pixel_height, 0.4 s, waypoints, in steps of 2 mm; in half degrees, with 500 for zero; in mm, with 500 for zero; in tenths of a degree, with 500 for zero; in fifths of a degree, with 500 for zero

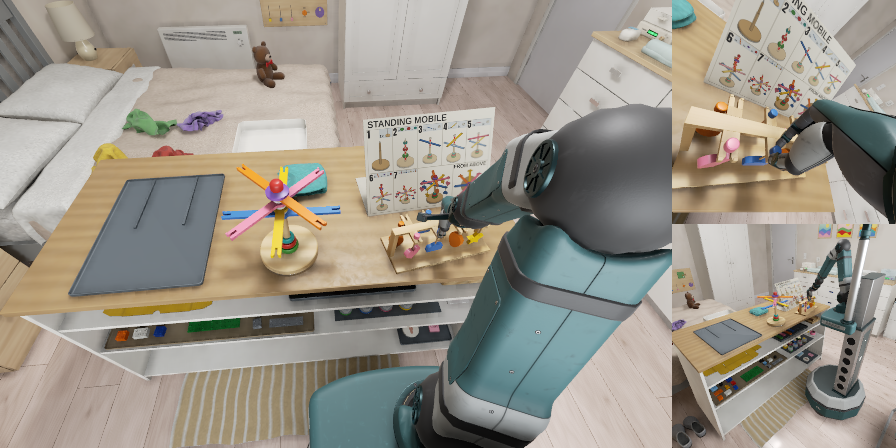R 276 611 497, 0 100 2, 29 -2 96, 5, tips 15 31 124, 16 57 125, 6 44 68. Base. Head -5 50. Camera 1525, 0 77 64, 100 0 0

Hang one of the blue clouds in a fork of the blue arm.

R442229459500500500495t501506499i501496499m500500500 B500500500 E500500
